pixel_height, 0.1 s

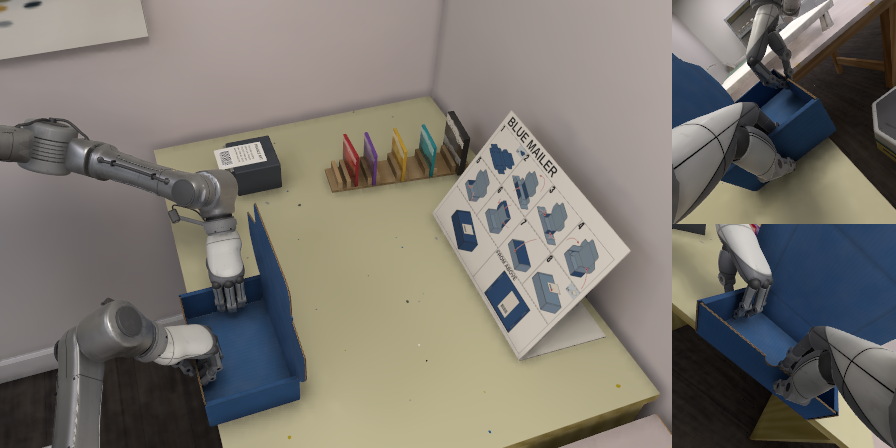R -243 1024 653, 0 100 0, 90 0 44, 0, tips 17 41 134, 24 56 135, 7 55 134, -12 53 131. L -217 1054 826, 3 99 -11, -25 11 96, 5, tips 16 -38 135, 25 -59 135, 6 -58 135, -11 -56 132. Base. Camera 1074, 0 71 71, 100 -1 0

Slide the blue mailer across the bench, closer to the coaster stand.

R197368051t500515494i499492497m500497499r500498499 L224302022500500500495t502481493i498509496m500503499r500503499 B507502498
